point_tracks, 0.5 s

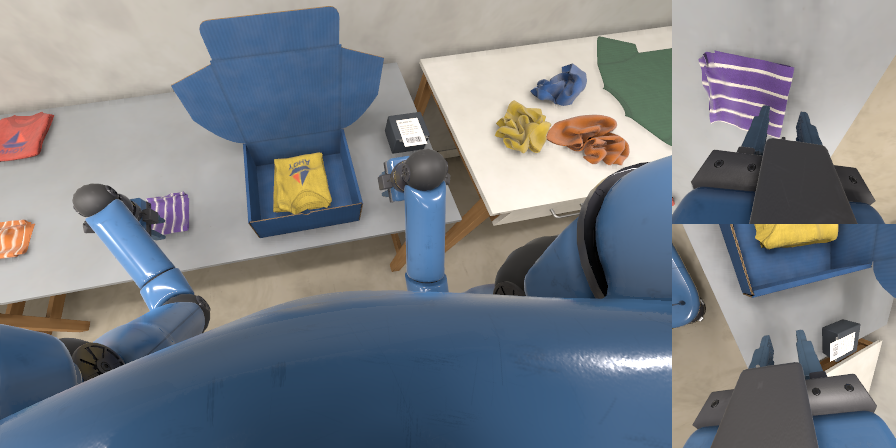R 133 -103 715, -12 -2 99, -17 -98 -5, 35. L -521 14 798, -3 29 96, 20 94 -27, 40. Base. Camera 1594, 0 -40 -92
0: (402.6, 177.4, 0.596)
1: (387.3, 194.2, 0.716)
2: (384.0, 173.6, 0.713)
10: (129.1, 215.1, 0.683)
11: (157.6, 237.7, 0.790)
12: (157.3, 218.3, 0.806)
base: (0.000, 0.000, 0.000)

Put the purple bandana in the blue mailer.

0: (402.6, 177.4, 0.596)
1: (387.3, 194.1, 0.716)
2: (383.9, 173.5, 0.713)
10: (136.4, 216.7, 0.708)
11: (163.1, 238.5, 0.815)
12: (162.6, 219.6, 0.831)
